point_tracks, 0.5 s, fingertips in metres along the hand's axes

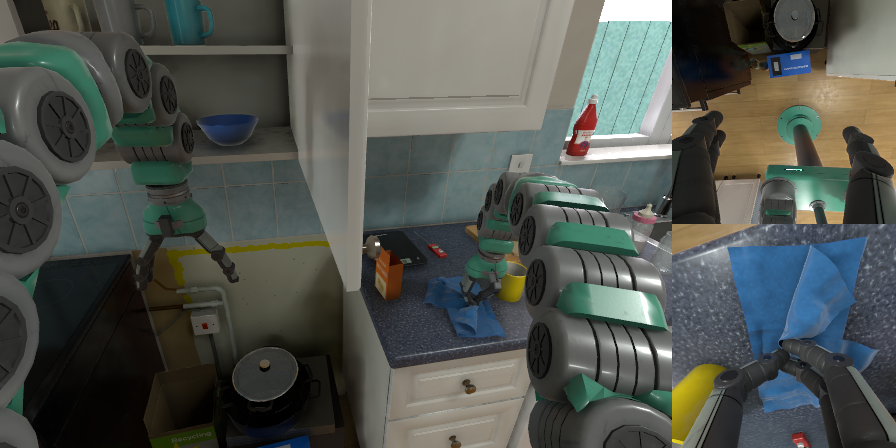R 361 194 910, 0 82 57, -100 -1 2, 0, tips 0 -3 143, 12 7 147, -12 1 144. L -255 92 610, 0 89 46, 100 -3 6, 126, tips 0 75 145, 12 -74 147, -12 -74 147. Camera 1521, 0 -89 -46
0: (486.3, 263.2, 0.841)
1: (478.8, 298.3, 0.910)
2: (471.0, 298.2, 0.910)
3 thumb: (0.000, -0.003, 0.143)
4 index: (0.012, 0.007, 0.147)
5 middle: (-0.012, 0.001, 0.144)
10: (173.0, 213.3, 0.556)
11: (230.4, 274.2, 0.615)
12: (144.0, 277.7, 0.606)
13 thumb: (0.000, 0.075, 0.145)
14 index: (0.012, -0.074, 0.147)
15 middle: (-0.012, -0.074, 0.147)

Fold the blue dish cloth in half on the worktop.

0: (487.1, 264.2, 0.842)
1: (482.9, 299.2, 0.911)
2: (468.5, 299.0, 0.911)
3 thumb: (0.000, -0.021, 0.145)
4 index: (0.012, 0.020, 0.147)
5 middle: (-0.012, 0.020, 0.146)
